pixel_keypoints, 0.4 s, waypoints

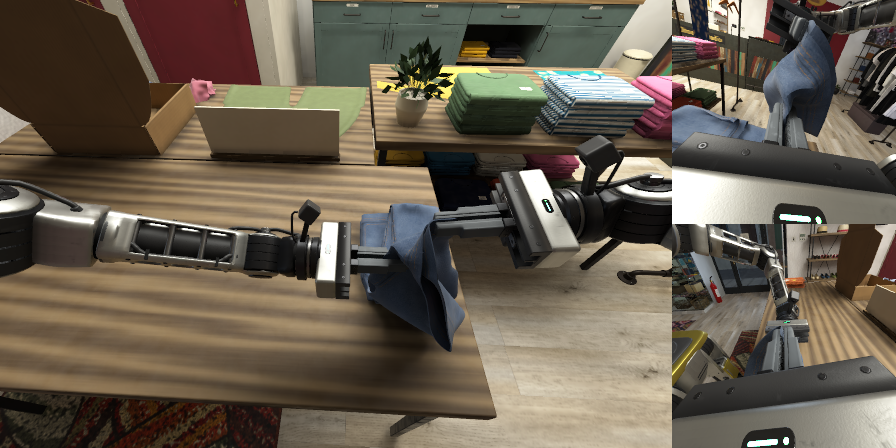R 136 0 344, -99 8 15, 2 -85 52, 4. L 95 57 418, 100 4 -3, -5 75 -66, 6. Base. Head 0 49. Camera 1343, 0 -66 -75

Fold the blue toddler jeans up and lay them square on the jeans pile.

R710471513608496506604472521 L483550500562567495560542503 E505499
